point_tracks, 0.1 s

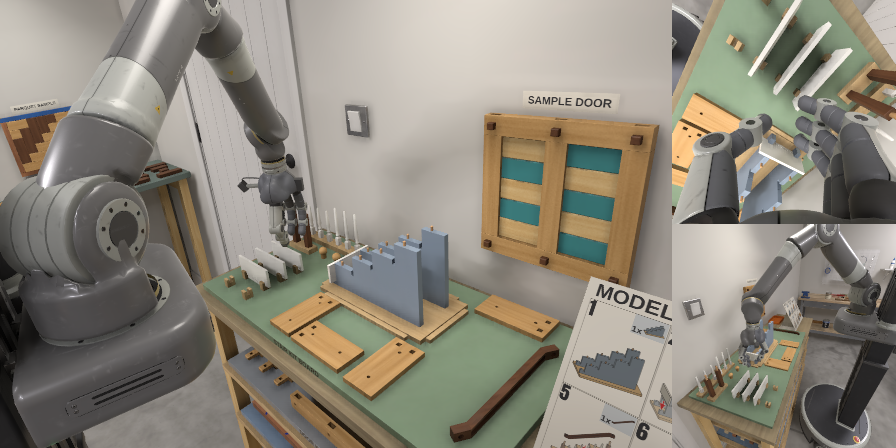R -126 23 1176, 12 88 47, 22 -48 85, 31, tips 0 -28 175, 30 26 178, 0 26 178, -30 26 178. Base. Camera 647, -11 -91 -41
0: (278.1, 189.7, 1.119)
1: (283.4, 236.8, 1.154)
2: (289.5, 226.9, 1.197)
3: (0.000, -0.028, 0.175)
4: (0.030, 0.026, 0.178)
5: (0.000, 0.026, 0.178)
6: (-0.030, 0.026, 0.178)
base: (0.000, 0.000, 0.000)

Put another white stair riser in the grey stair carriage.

0: (262.0, 195.0, 1.128)
1: (266.7, 241.5, 1.163)
2: (277.5, 231.5, 1.203)
3: (0.000, -0.029, 0.175)
